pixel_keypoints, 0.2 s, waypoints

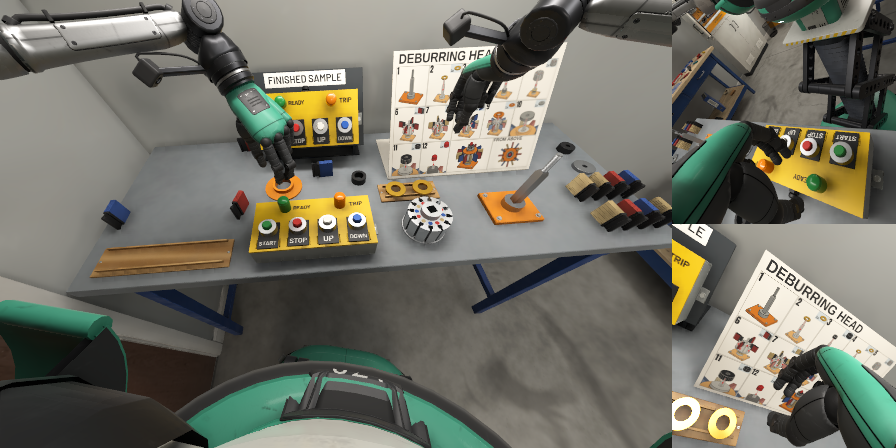R 251 -215 465, 1 57 82, 14 -82 56, 25, tips 15 27 125, 24 67 126, 6 67 126, -10 40 66, -21 39 59. L -126 -108 437, 1 57 82, -74 -54 39, 47, tips 15 -16 124, 24 -78 125, 7 -78 125, -9 -40 61, -22 -39 56. Base. Head 9 49. Camera 465, -2 -57 -82

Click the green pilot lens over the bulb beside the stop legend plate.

R651241501621354497617334504t500500500i500500500m500500500r500501500l500500500 L408297471415389472445406483t500504500i500497500m500496500r500500502l500500502 B500500500 E500500
